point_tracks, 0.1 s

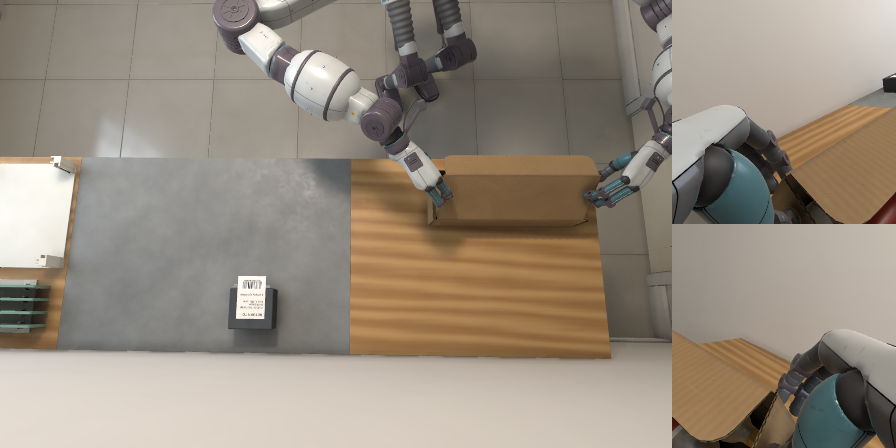R 271 -95 1135, 48 35 80, 32 78 -53, 42, tips 23 27 153, 34 90 155, 9 89 154. L 682 -95 1122, -45 34 83, 37 -77 52, 27, tips 21 -39 151, 34 -88 154, 9 -86 154. Base. Camera 1234, -2 -19 -98
0: (422.0, 167.0, 1.039)
1: (431.2, 179.0, 1.152)
2: (441.5, 196.1, 1.119)
3: (0.023, 0.027, 0.153)
4: (0.034, 0.090, 0.155)
5: (0.009, 0.089, 0.154)
10: (640.3, 166.8, 1.023)
11: (593.3, 180.6, 1.134)
12: (592.4, 193.8, 1.109)
13: (0.021, -0.039, 0.151)
14: (0.034, -0.088, 0.154)
15: (0.009, -0.086, 0.154)
base: (0.000, 0.000, 0.000)

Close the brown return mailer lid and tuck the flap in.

0: (421.2, 166.7, 1.043)
1: (431.0, 179.8, 1.154)
2: (440.6, 195.4, 1.123)
3: (0.021, 0.027, 0.153)
4: (0.033, 0.088, 0.155)
5: (0.009, 0.088, 0.154)
10: (643.4, 165.8, 1.022)
11: (596.1, 180.3, 1.132)
12: (595.2, 192.4, 1.110)
13: (0.021, -0.036, 0.152)
14: (0.034, -0.084, 0.154)
15: (0.009, -0.083, 0.153)
